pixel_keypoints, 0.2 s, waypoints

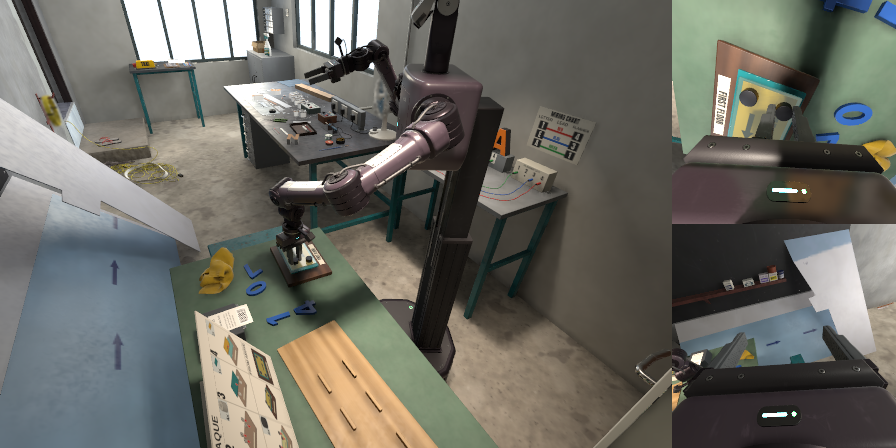R -101 -560 1320, -94 35 -2, -22 -54 81, 110. L -146 126 1222, -2 82 57, -76 36 -54, 23. Base. Camera 878, 2 -82 -57

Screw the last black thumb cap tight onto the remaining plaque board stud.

R502266500476287500471277500 L456512501454555503461549498 B500500500
